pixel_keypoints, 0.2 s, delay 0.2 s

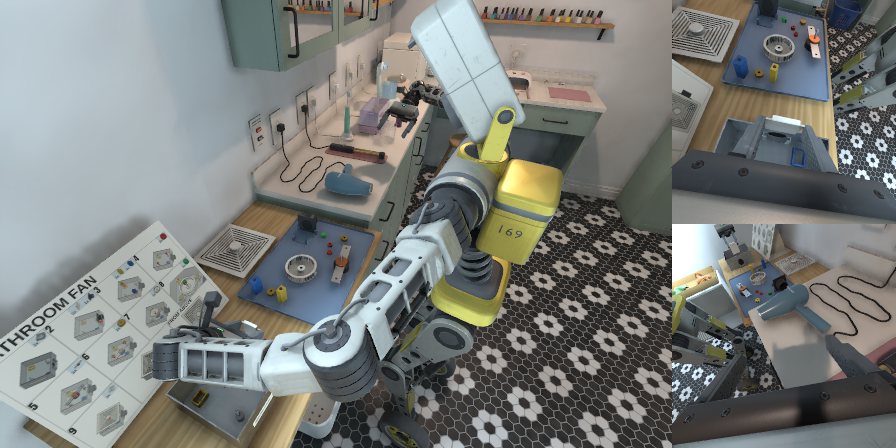R 228 -383 1279, -55 83 -9, -74 -43 52, 110. L -198 239 702, 30 12 95, 90 28 -33, 51. Base. Camera 773, 0 -76 -64

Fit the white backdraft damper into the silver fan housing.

R570325500 L378694528424680526403665521 B500500500
